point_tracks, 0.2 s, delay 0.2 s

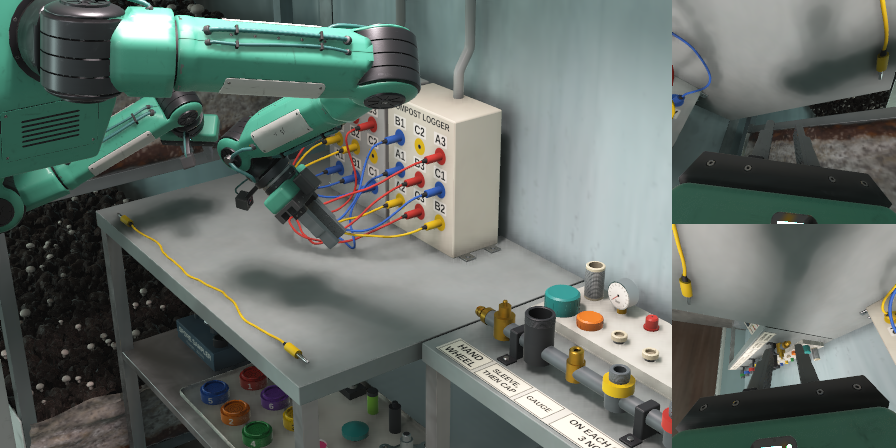R -4 18 1851, 69 71 10, 30 -41 86, 31. L -271 -142 2221, 7 39 92, -100 -3 9, 29. Base. Camera 1800, -3 -91 -42
0: (282.0, 181.9, 1.840)
1: (328.1, 240.4, 1.829)
2: (337.3, 227.5, 1.874)
10: (186.6, 123.1, 2.110)
11: (186.4, 151.1, 2.223)
12: (210.4, 151.8, 2.218)
base: (0.000, 0.000, 0.000)

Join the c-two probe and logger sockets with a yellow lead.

0: (254.0, 211.9, 1.810)
1: (288.6, 277.6, 1.783)
2: (307.5, 265.2, 1.820)
10: (152.4, 146.5, 2.098)
11: (140.8, 174.0, 2.203)
12: (165.6, 171.6, 2.212)
